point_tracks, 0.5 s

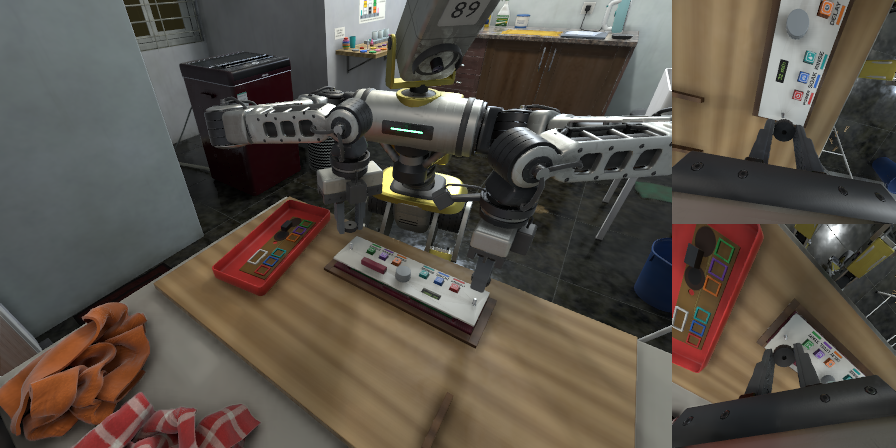R 28 1 655, 3 80 59, 95 -20 23, 27. L 236 85 531, 3 80 60, 57 -50 65, 27. Base. Camera 508, -3 -80 -60
0: (348.7, 169.5, 0.584)
1: (337.5, 226.1, 0.649)
2: (359.9, 221.3, 0.660)
10: (501.3, 215.1, 0.460)
11: (485.1, 267.0, 0.546)
12: (476.9, 284.8, 0.516)
base: (0.000, 0.000, 0.000)

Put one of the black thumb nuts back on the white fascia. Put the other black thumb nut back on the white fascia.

0: (349.7, 169.2, 0.587)
1: (341.1, 225.6, 0.652)
2: (359.0, 220.4, 0.664)
10: (501.1, 215.2, 0.459)
11: (484.1, 268.5, 0.544)
12: (477.3, 283.4, 0.518)
